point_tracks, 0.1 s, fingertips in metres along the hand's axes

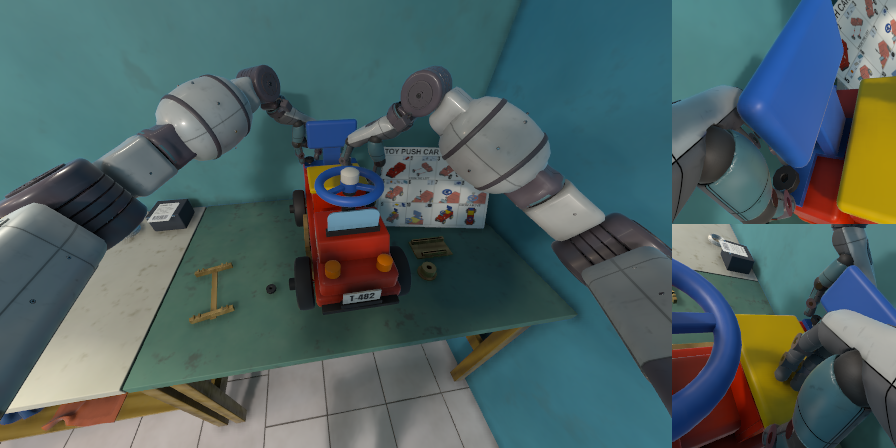R 71 -138 635, -2 74 67, -81 -40 42, 51, tips 21 22 153, 33 94 155, 9 94 154. L -92 -230 762, 6 78 63, -65 51 -56, 15, tips 13 -34 154, 30 -84 155, 9 -56 88. Base. Head -9 41. Camera 1415, 0 -75 -66
0: (364.7, 131.5, 0.555)
1: (371.1, 178.5, 0.620)
2: (349.5, 170.6, 0.650)
3 thumb: (0.021, 0.022, 0.153)
4 index: (0.033, 0.094, 0.155)
5 middle: (0.009, 0.094, 0.154)
10: (302.7, 117.7, 0.687)
11: (304.2, 157.2, 0.752)
12: (311.7, 153.8, 0.772)
13 thumb: (0.013, -0.034, 0.154)
14 index: (0.030, -0.084, 0.155)
15 middle: (0.009, -0.056, 0.088)
base: (0.000, 0.000, 0.000)
head: (-0.149, 0.722)

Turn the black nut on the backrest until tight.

0: (363.5, 135.2, 0.564)
1: (371.0, 181.3, 0.627)
2: (349.4, 173.9, 0.659)
4 index: (0.033, 0.095, 0.155)
5 middle: (0.009, 0.094, 0.155)
10: (302.8, 118.1, 0.689)
11: (304.6, 157.3, 0.755)
12: (311.4, 154.2, 0.773)
13 thumb: (0.021, -0.039, 0.152)
14 index: (0.024, -0.078, 0.153)
15 middle: (0.009, -0.056, 0.087)
head: (-0.152, 0.720)
